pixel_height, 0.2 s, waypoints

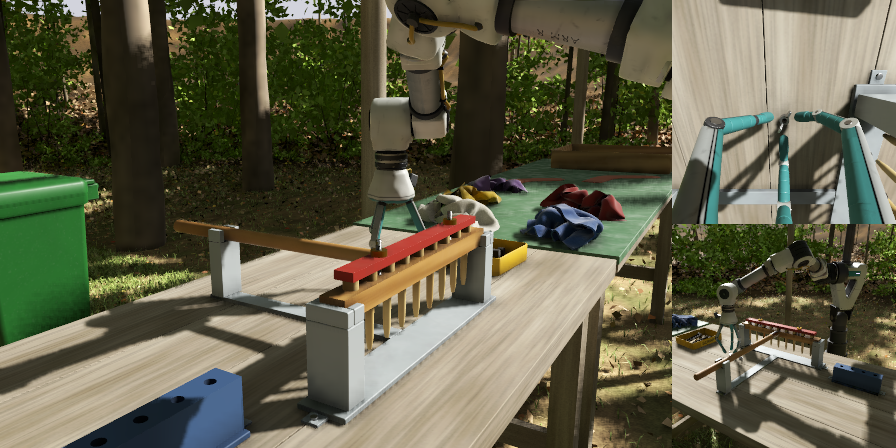R 100 335 1079, 1 100 0, 44 0 -90, 37, tips 0 -25 200, 21 13 199, -22 12 200. Base. Camera 369, 0 21 98, 100 1 0

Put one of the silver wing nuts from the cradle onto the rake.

R390284014500499500499i500500500m500500500 B500500500
